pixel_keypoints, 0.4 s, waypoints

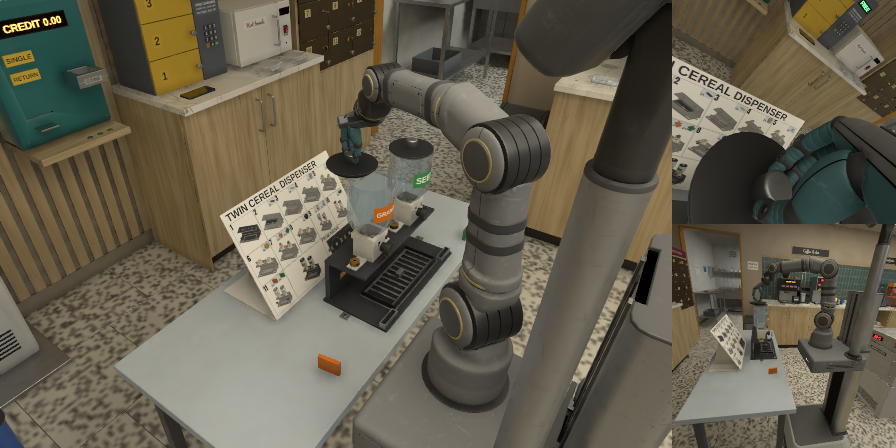R 35 -148 1022, 1 82 57, -38 -52 76, 20, tips 13 22 104, 18 55 106, 4 54 105. Base. Camera 887, -1 -82 -57

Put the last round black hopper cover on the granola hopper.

R537333538538413542533406530t503521493i499486495m500495498 B500500500
